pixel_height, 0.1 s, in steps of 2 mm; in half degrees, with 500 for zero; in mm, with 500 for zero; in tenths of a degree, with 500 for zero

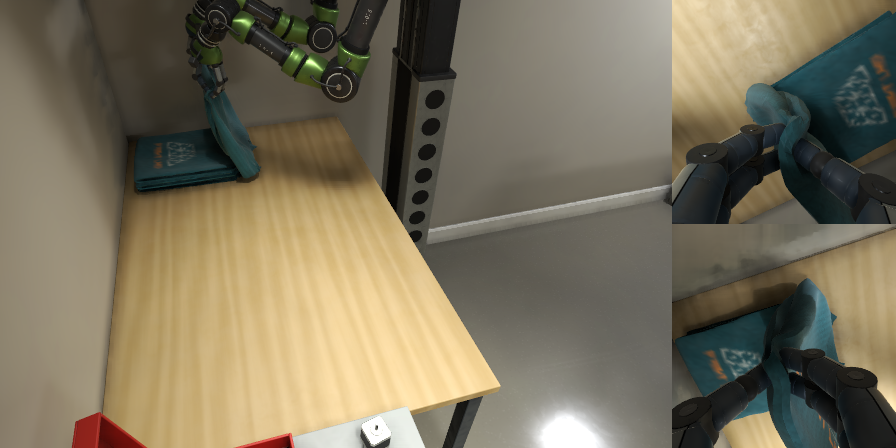R -417 589 1525, -1 100 0, 100 1 7, 2, tips 0 -14 145, 12 4 146, -12 5 147. L -352 591 1305, 0 100 1, -93 0 36, 2, tips 0 14 144, 12 -5 146, -12 -4 146. Base. Camera 1716, 1 64 77, 100 -1 0

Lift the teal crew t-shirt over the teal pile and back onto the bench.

R203064560500500500498t500533480i500475485m500473484 L209093559500499500498t500470483i500525485m500525485 B500500500
